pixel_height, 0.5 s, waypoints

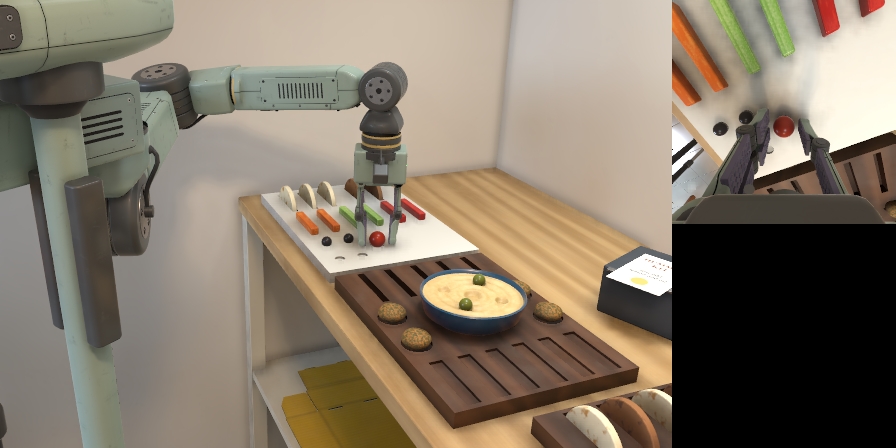R 78 476 1131, 0 100 0, 100 0 -6, 37. Base. Camera 517, 1 38 93, 100 -2 0

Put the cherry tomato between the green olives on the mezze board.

R377232040500500500487 B500500500
